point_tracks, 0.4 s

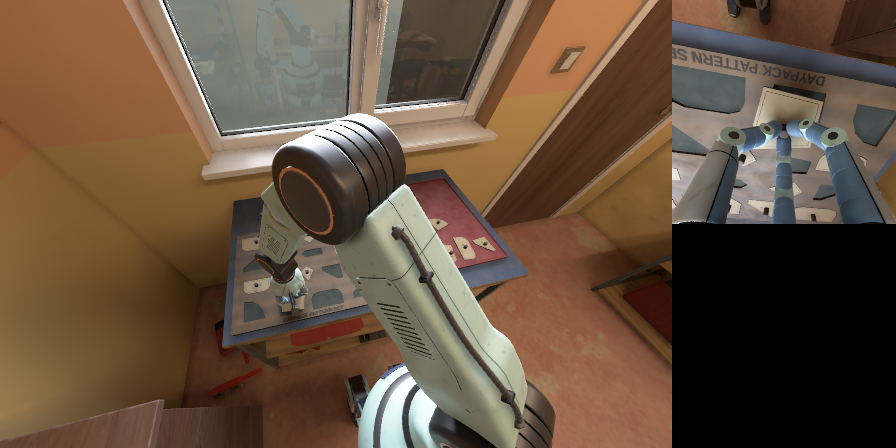R -140 227 717, -1 62 78, -99 -10 7, 7, tips 0 -11 146, 10 6 146, -9 5 146. Base. Head -13 52. Camera 754, 0 -62 -78
0: (285.0, 277.6, 0.623)
1: (295.4, 294.3, 0.716)
2: (287.3, 293.3, 0.718)
3: (0.000, -0.011, 0.146)
4: (0.010, 0.006, 0.146)
5: (-0.009, 0.005, 0.146)
base: (0.000, 0.000, 0.000)
head: (-0.222, 0.900)

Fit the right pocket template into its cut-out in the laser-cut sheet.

0: (281.9, 280.5, 0.629)
1: (291.3, 296.3, 0.723)
2: (285.1, 295.9, 0.724)
3: (0.000, 0.001, 0.140)
4: (-0.005, -0.004, 0.136)
5: (0.006, -0.003, 0.136)
head: (-0.222, 0.898)
